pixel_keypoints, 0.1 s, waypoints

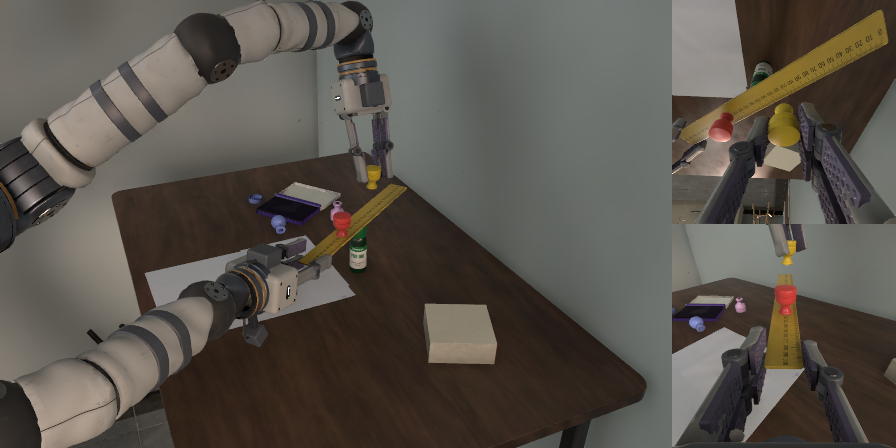R -39 52 927, 48 -21 85, 87 23 -44, 33. L 59 -90 1038, 15 97 17, 89 -21 40, 26. Camera 589, -1 -88 -48

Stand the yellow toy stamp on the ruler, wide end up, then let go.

R425587500459546499486558501 L523328525546431525525439526
